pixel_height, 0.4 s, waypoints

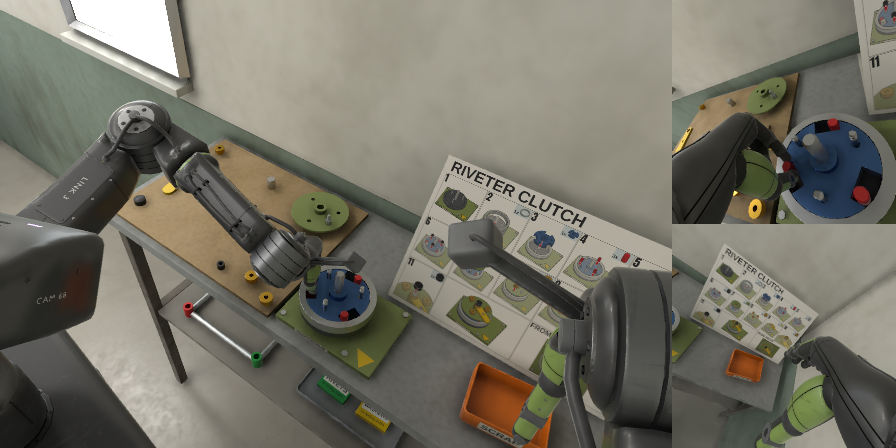R 212 354 183, 0 100 0, 67 0 74, 96, tips 15 -12 123, 21 106 124, 4 106 125, -13 107 122, -28 104 102. L 3 662 517, 12 99 3, -8 4 -100, 4, tips 15 -33 125, 16 -59 126, 6 -45 66, -10 -42 58, -21 -41 53. Base. Camera 736, 5 70 71, 100 -7 0

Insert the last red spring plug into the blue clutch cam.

R554377382 L313278081500500500515t500509500i499489500m500499505r500503504l500501504 B500500500
